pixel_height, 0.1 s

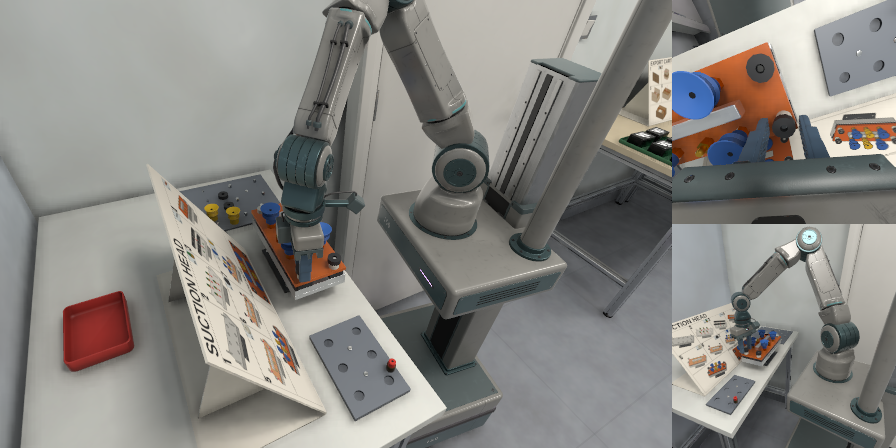R -28 511 499, 0 100 0, 24 0 -97, 35. Base. Camera 621, 4 63 78, 100 -7 0

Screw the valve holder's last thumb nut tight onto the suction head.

R302266110500469500465 B500500500
